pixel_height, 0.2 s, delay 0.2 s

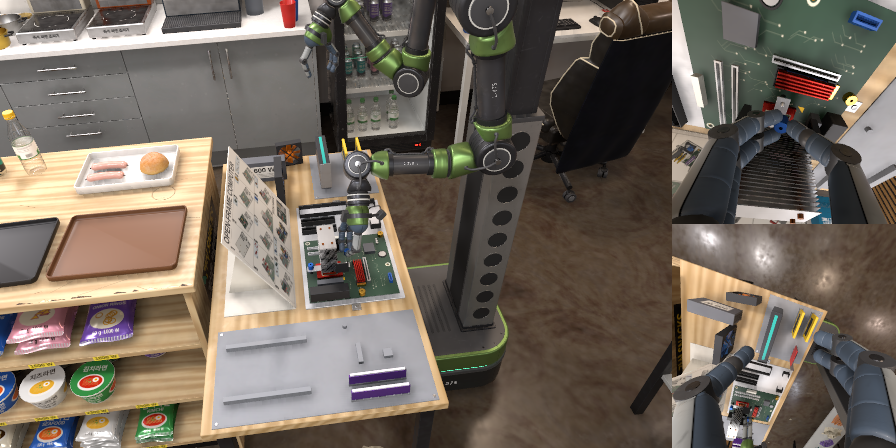R -82 723 1608, 0 100 0, 86 0 51, 65, tips 0 -42 145, 12 40 146, -12 40 146. L -8 978 1020, -23 97 -7, 29 0 -96, 4, tips 0 10 145, 12 -10 146, -12 -11 146. Base. Camera 1068, -3 65 76, 100 4 0

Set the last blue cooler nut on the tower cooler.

R319069345500500500501t500500500i500500500m500500500 L347253071501500500496t500490496i500510496m500510496 B500500500
